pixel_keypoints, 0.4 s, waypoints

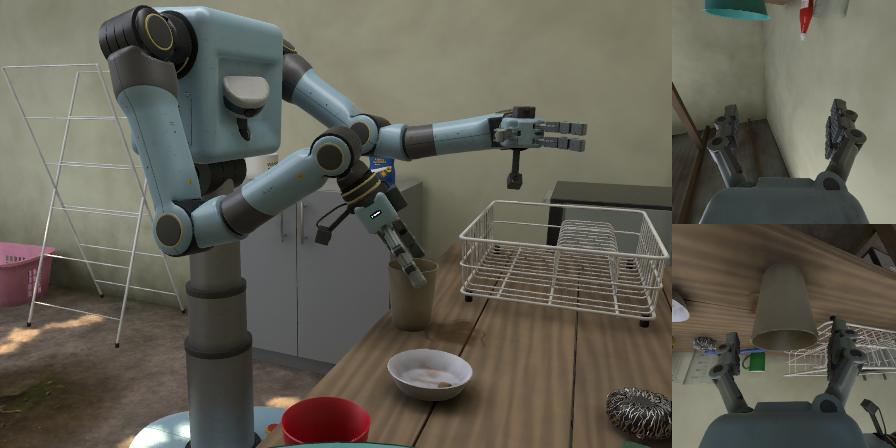R 129 77 873, 56 81 15, 5 -22 97, 104. L 331 -139 887, -6 22 -97, 100 2 -6, 104. Camera 348, 0 -98 -21

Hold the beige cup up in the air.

R539477500583585518577559484 L685363500743370499665368501
